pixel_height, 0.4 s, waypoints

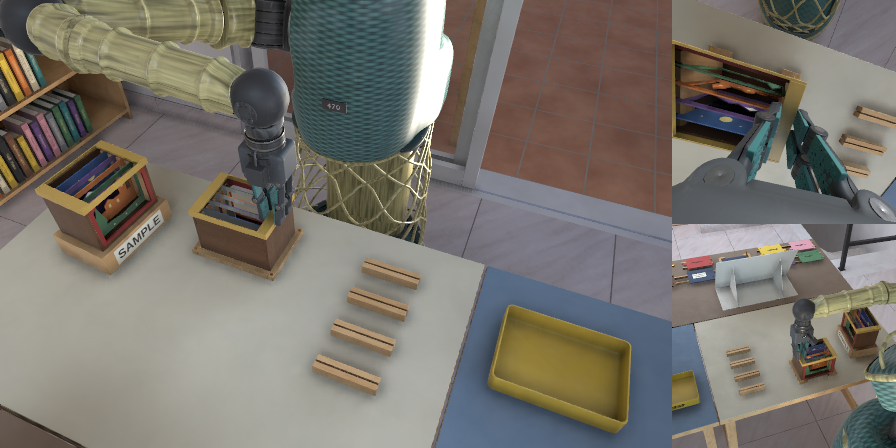R -110 673 675, 1 100 1, 92 -1 -39, 18. Camera 804, 0 73 69, 100 0 0

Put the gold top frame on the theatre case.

R274208128500500500482
